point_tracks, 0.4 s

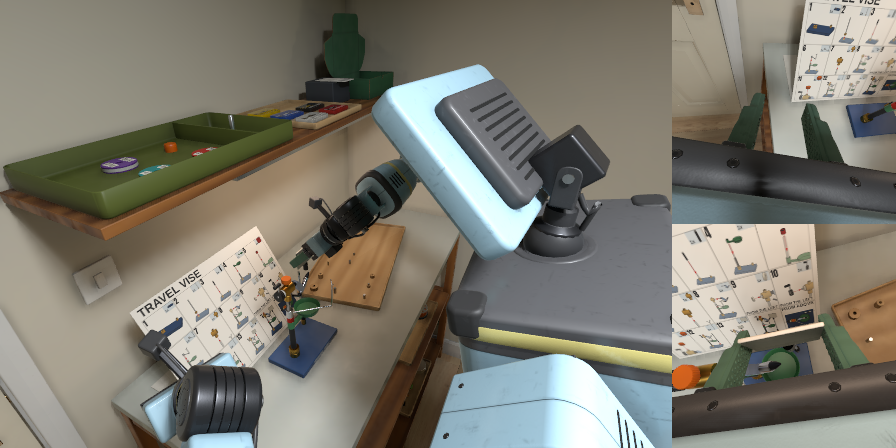R -84 81 940, -59 48 65, 48 -44 76, 69. L -233 245 537, -54 29 79, 70 -36 61, 40. Base. Camera 782, -4 -88 -48
0: (329.4, 232.9, 0.862)
1: (292.9, 262.9, 0.906)
2: (311.8, 245.8, 0.974)
10: (198.1, 393.9, 0.443)
11: (197.6, 375.0, 0.556)
12: (158.6, 400.8, 0.519)
base: (0.000, 0.000, 0.000)

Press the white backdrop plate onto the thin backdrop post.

0: (320.9, 231.9, 0.875)
1: (286.3, 260.4, 0.923)
2: (303.3, 245.4, 0.983)
10: (198.2, 393.8, 0.443)
11: (197.7, 374.8, 0.556)
12: (158.7, 400.6, 0.519)
